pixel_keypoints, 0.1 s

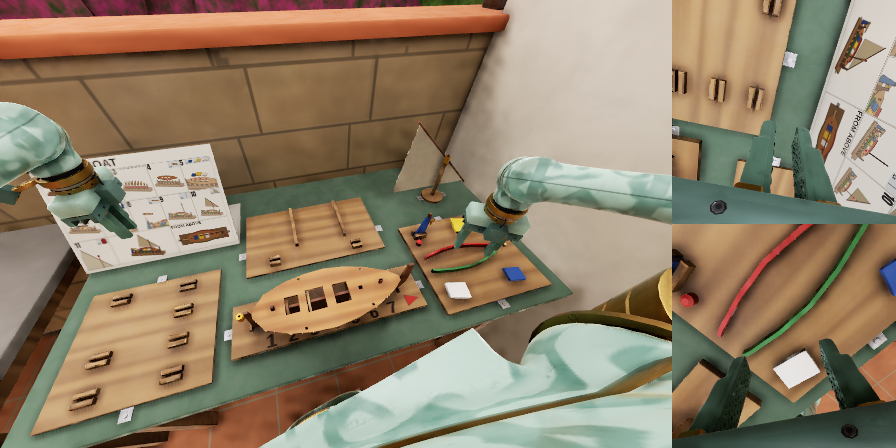R 342 57 558, 0 66 75, 95 24 -21, 60. L -451 10 481, 0 66 75, -25 -73 64, 16. Base. Head -24 49. Camera 568, 0 -66 -75

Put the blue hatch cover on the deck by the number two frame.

R687488500639533494673541506 L243440501 B500500500
